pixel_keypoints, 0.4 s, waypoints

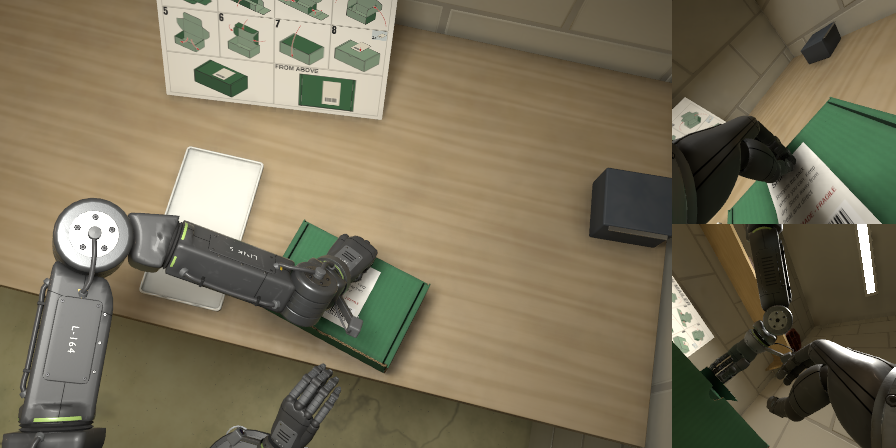R -22 234 1073, 61 -63 48, 5 -58 -82, 24, tips 13 21 104, 17 57 106, 4 57 105, -11 58 102, -23 60 92. L 40 74 1163, 6 25 97, -62 77 -16, 0, tips 11 -38 103, 17 -42 106, 3 -41 105, -11 -42 102, -23 -44 92. Base. Camera 2043, 0 -32 -95

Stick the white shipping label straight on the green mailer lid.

R434815501485735503486716499t500500500i500499500m500500500r500500500l500500500 L521542494518571495526557495t503488495i499509496m500503498r500500500l500500500 B500500500
